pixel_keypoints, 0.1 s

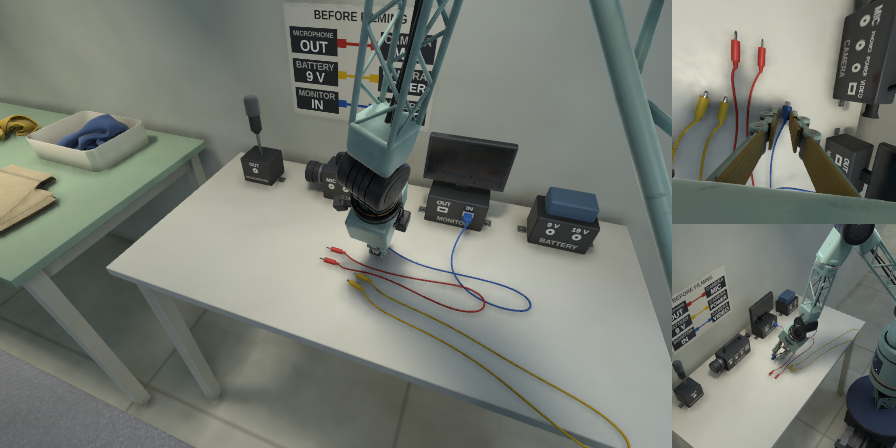R 110 46 849, 16 36 92, 38 -88 28, 22. Base. Camera 631, -3 -75 -66

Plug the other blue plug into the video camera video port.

R543498511542535510547515508 B500500500
